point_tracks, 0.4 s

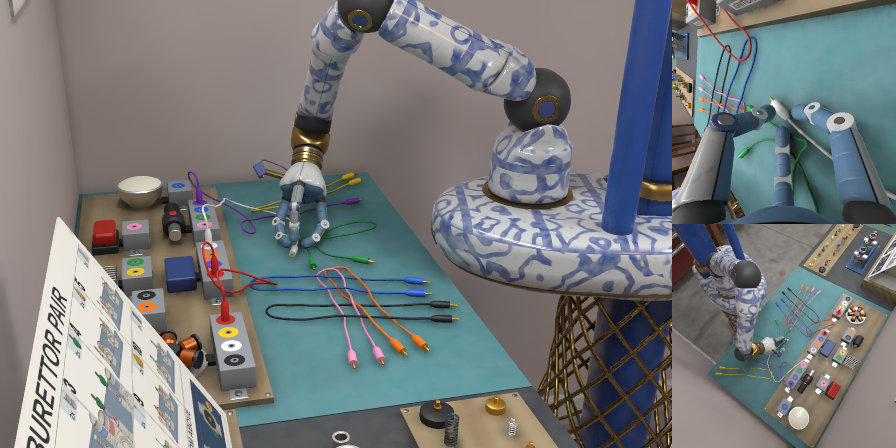R -73 27 1507, -11 91 -41, 10 42 90, 22, tips 0 -20 147, 17 9 147, -17 8 146. Base. Camera 1476, 1 -91 -41
0: (303.4, 179.9, 1.556)
1: (293.3, 233.2, 1.488)
2: (296.7, 242.4, 1.526)
3: (0.000, -0.020, 0.147)
4: (0.017, 0.009, 0.147)
5: (-0.017, 0.008, 0.146)
base: (0.000, 0.000, 0.000)

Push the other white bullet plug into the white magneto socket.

0: (302.9, 189.4, 1.560)
1: (292.6, 242.6, 1.491)
2: (296.2, 252.3, 1.533)
3: (0.000, -0.020, 0.146)
4: (0.019, 0.012, 0.147)
5: (-0.017, 0.014, 0.148)
base: (0.000, 0.000, -0.001)
